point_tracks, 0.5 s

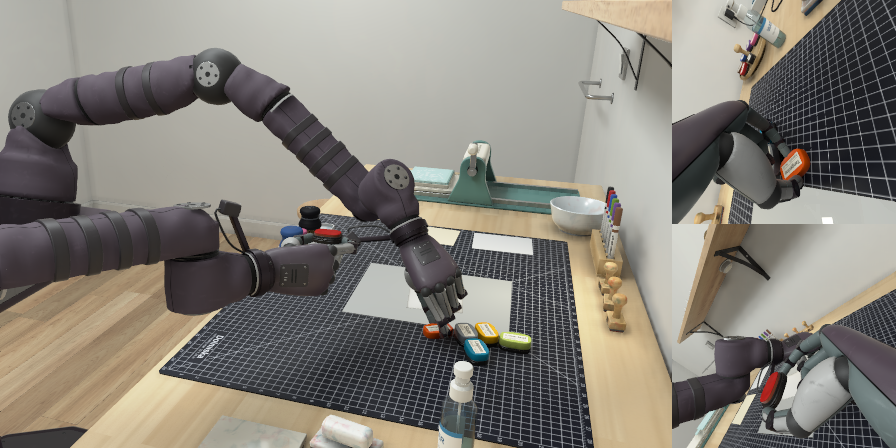R -14 26 962, 28 -21 94, 96 10 -26, 27, tips 15 12 140, 15 70 140, 7 37 65, -9 37 57, -23 36 52. L 171 169 1020, 32 86 41, -26 -34 91, 13, tips 15 -21 139, 16 -63 141, 6 -35 76, -9 -32 66, -23 -32 60. Camera 527, 1 -94 -35
0: (301.1, 259.7, 0.849)
1: (312.2, 238.1, 0.968)
2: (340.5, 241.3, 0.956)
3: (0.015, 0.012, 0.140)
4: (0.015, 0.070, 0.140)
5: (0.007, 0.037, 0.065)
6: (-0.009, 0.037, 0.057)
7: (-0.023, 0.036, 0.052)
10: (418.4, 264.8, 0.971)
11: (433.2, 319.7, 1.035)
12: (441.3, 329.3, 1.005)
13: (0.015, -0.021, 0.139)
14: (0.016, -0.063, 0.141)
15: (0.006, -0.035, 0.076)
16: (-0.009, -0.032, 0.066)
17: (-0.023, -0.032, 0.060)

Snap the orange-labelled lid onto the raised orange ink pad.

0: (301.2, 259.8, 0.849)
1: (316.7, 238.5, 0.966)
2: (335.9, 240.7, 0.958)
3: (0.017, 0.038, 0.134)
4: (0.017, 0.043, 0.131)
10: (418.5, 234.4, 0.956)
11: (435.2, 293.9, 1.013)
12: (440.0, 299.4, 0.995)
13: (0.016, -0.031, 0.137)
14: (0.016, -0.051, 0.136)
15: (0.007, -0.035, 0.068)
16: (-0.009, -0.034, 0.060)
17: (-0.023, -0.034, 0.055)
